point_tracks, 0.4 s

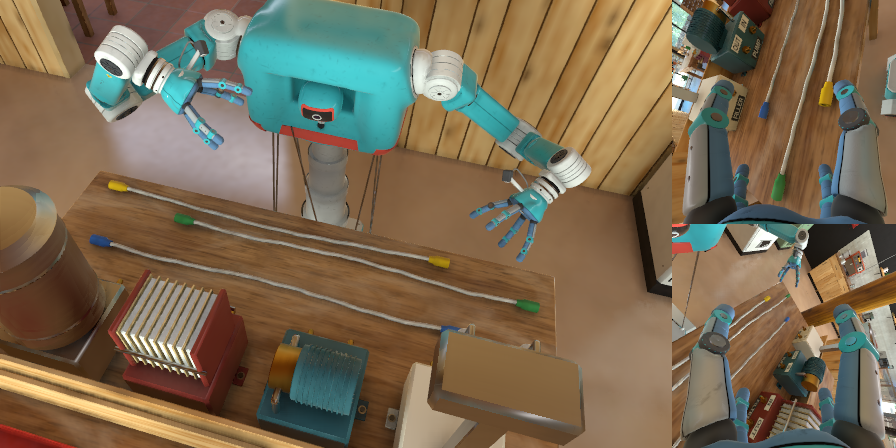R -204 -200 932, 82 48 31, -11 66 -75, 126, tips 0 -73 123, 72 0 123, 0 72 123, -72 0 123. L 365 25 1111, -70 70 14, -55 -65 52, 126, tips 0 73 123, 73 0 123, 0 -73 123, -73 0 123. Base. Camera 1011, 5 -62 -78
0: (169.6, 81.8, 0.895)
1: (237.6, 99.9, 0.987)
2: (216.8, 138.2, 0.878)
3: (0.000, -0.073, 0.123)
4: (0.072, 0.000, 0.123)
5: (0.000, 0.072, 0.123)
6: (-0.072, 0.000, 0.123)
10: (535.8, 196.5, 1.094)
11: (473.3, 213.5, 1.149)
12: (519.9, 256.2, 1.073)
13: (0.000, 0.073, 0.123)
14: (0.073, 0.000, 0.123)
15: (0.000, -0.073, 0.123)
16: (-0.073, 0.000, 0.123)
base: (0.000, 0.000, 0.000)

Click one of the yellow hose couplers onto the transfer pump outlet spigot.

0: (165.0, 82.2, 0.912)
1: (230.8, 105.0, 0.999)
2: (207.4, 140.1, 0.901)
3: (0.000, -0.061, 0.123)
4: (0.060, 0.000, 0.123)
5: (0.000, 0.060, 0.123)
6: (-0.060, 0.000, 0.123)
10: (528.7, 194.1, 1.091)
11: (469.3, 214.9, 1.148)
12: (512.5, 253.1, 1.077)
13: (0.000, 0.061, 0.123)
14: (0.061, 0.000, 0.123)
15: (0.000, -0.061, 0.123)
16: (-0.061, 0.000, 0.123)
